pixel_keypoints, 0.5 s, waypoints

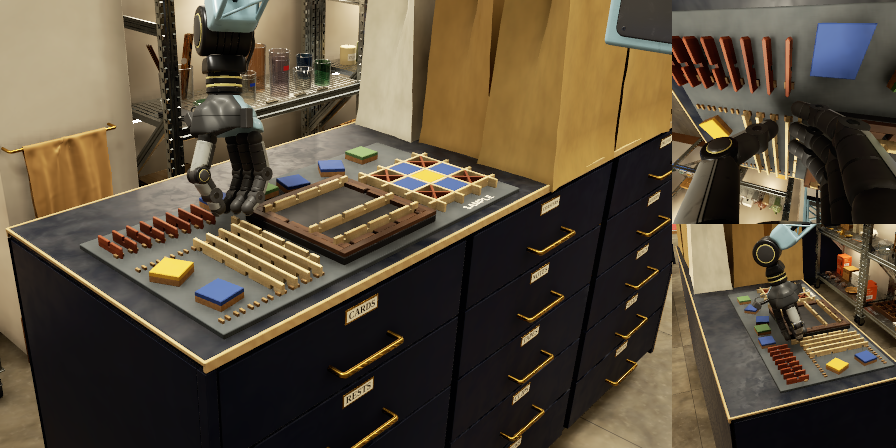R -180 -38 1276, 2 99 11, 71 -9 70, 14, tips 0 -20 176, 30 18 178, 0 17 178, -30 18 178. Base. Camera 574, 2 -91 -42

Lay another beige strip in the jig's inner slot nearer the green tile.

R399371492393480492410478492t500500500i500501500m500500500r500500500
